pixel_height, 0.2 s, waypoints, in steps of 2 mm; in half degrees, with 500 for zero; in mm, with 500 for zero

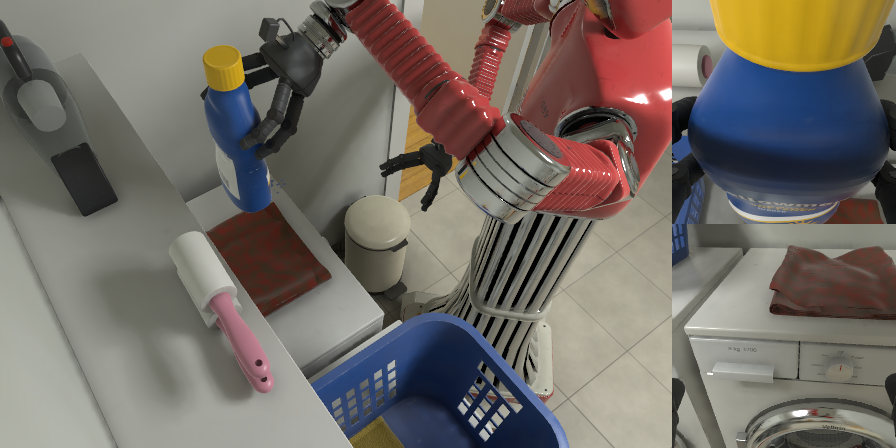R 173 1204 977, -74 23 -64, -65 -1 76, 126, tips 18 -74 147, 18 74 147, -18 74 147, -18 -74 147. L -144 606 610, -71 50 -49, -57 0 82, 96, tips 19 58 148, 18 -54 148, -18 -54 148, -18 59 149. Camera 2184, 0 81 58, 100 1 0

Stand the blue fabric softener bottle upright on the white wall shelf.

R404185490t500500500i500500500m500500500r500501500 L225106806500500501485t499469499i501545493m501546493r501457498
